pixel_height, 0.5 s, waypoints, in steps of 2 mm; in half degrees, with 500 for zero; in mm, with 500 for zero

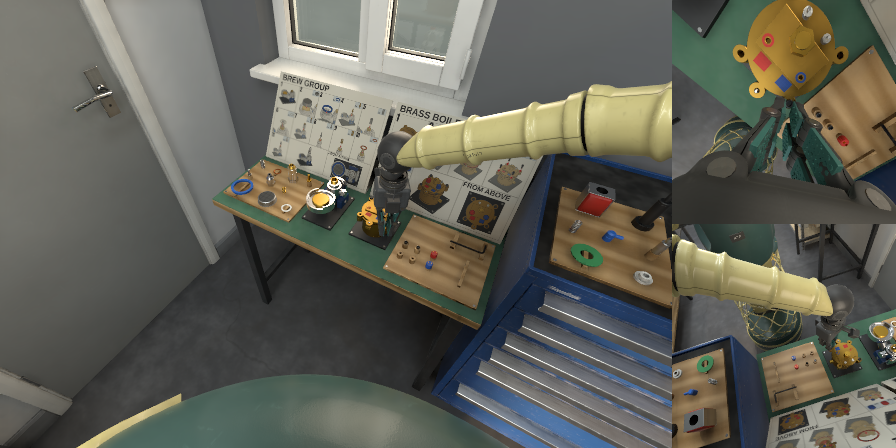R 132 634 572, 0 100 0, 100 0 -2, 9. Camera 1473, 0 74 67, 100 0 0

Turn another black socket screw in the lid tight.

R378222419500611500491
